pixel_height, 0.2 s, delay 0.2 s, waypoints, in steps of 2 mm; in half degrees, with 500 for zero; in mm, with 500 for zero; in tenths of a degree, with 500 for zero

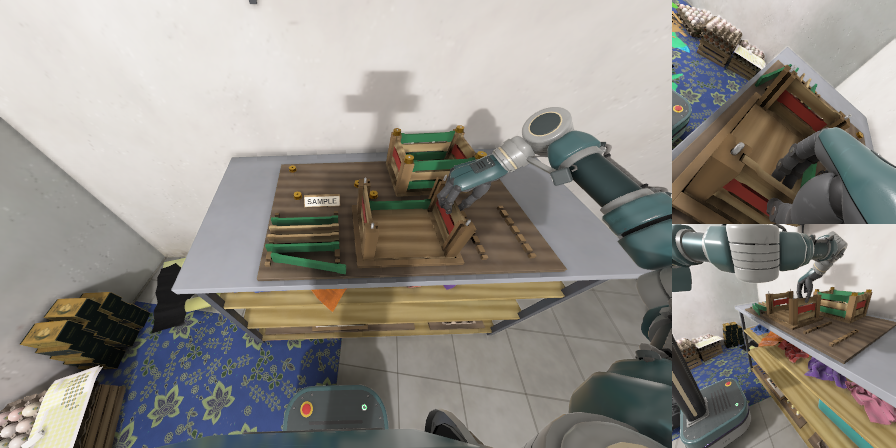R 294 423 396, -5 100 1, -100 -5 -3, 14, tips 15 32 124, 23 61 125, 7 62 125, -10 41 61, -21 40 56. Base. Camera 1359, -2 77 63, 100 2 0

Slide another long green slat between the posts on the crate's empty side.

R455200478499500500501t500499500i500499500m500500500r500500503l500500502 B501500500
